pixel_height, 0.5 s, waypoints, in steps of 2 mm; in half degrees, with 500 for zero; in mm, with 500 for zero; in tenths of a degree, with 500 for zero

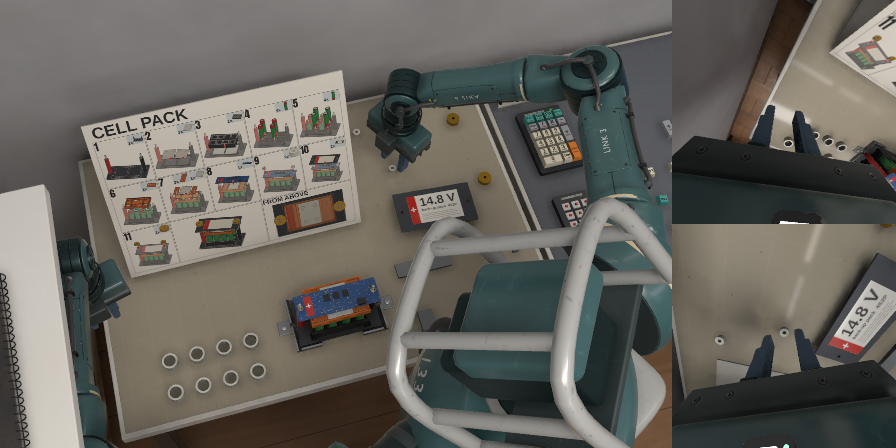R 130 1303 774, 0 100 0, 71 -1 -70, 30. L -346 1226 438, 0 100 -1, 86 0 50, 26. Base. Camera 2144, 1 90 44, 100 -2 0

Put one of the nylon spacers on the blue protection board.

R391166406 B500500500
